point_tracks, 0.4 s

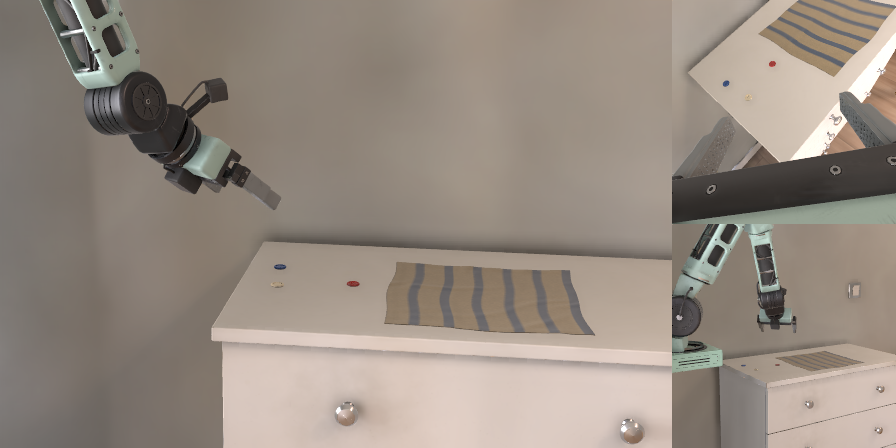R -128 -45 1272, 55 44 71, 70 21 -68, 110. Camera 496, 2 -97 -26
0: (182.3, 146.1, 1.187)
1: (211.6, 181.2, 1.316)
2: (272.4, 199.1, 1.228)

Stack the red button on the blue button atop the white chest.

0: (241.6, 120.5, 1.288)
1: (262.7, 172.4, 1.406)
2: (311.7, 189.8, 1.305)
